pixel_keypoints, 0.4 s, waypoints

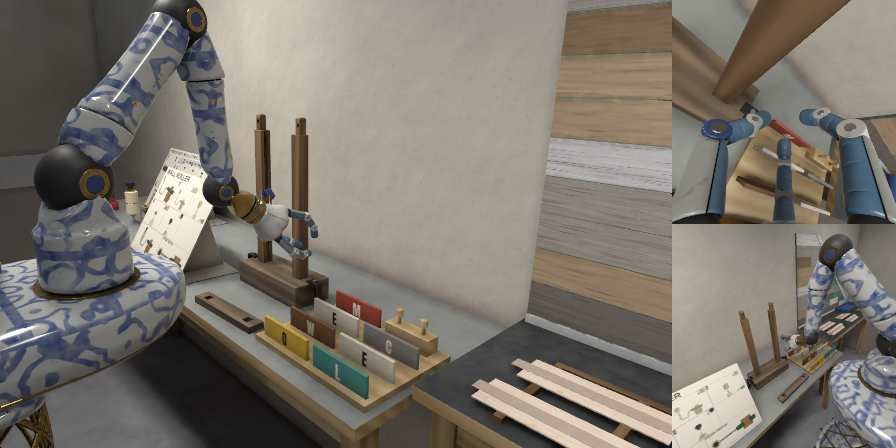R -73 47 1160, 66 47 58, 70 -10 -71, 37, tips 0 -26 147, 25 14 147, -22 13 147. Base. Camera 497, 2 -96 -27

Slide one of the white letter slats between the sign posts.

R458482467483537455499526469t500499500i497499500m501500500 B500500500
